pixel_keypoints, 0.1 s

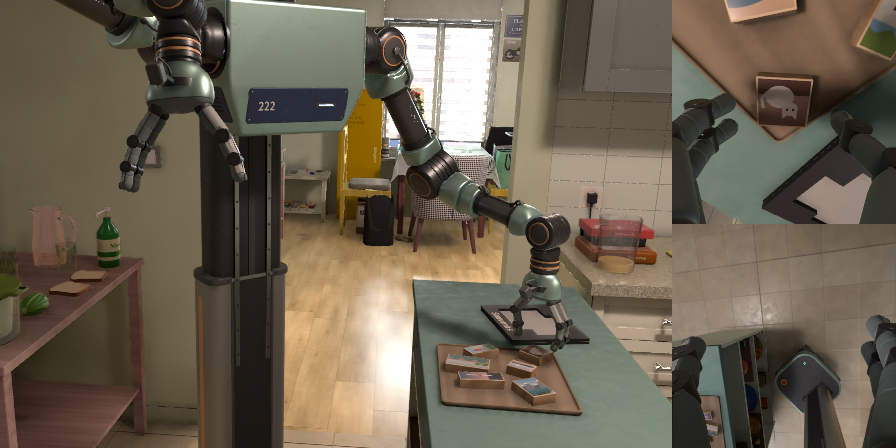R -200 -64 886, 6 99 -10, -99 7 13, 126, tips 0 -75 146, 12 74 147, -12 74 147. L 436 243 1466, -2 97 23, -66 -19 72, 77, tips 0 48 146, 12 -47 147, -12 -47 147. Base. Camera 619, 3 -97 -23

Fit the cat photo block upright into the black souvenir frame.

R344293500401419500295433500 L703597502681666499716685504t500495500i500505500m500505500 B500500500
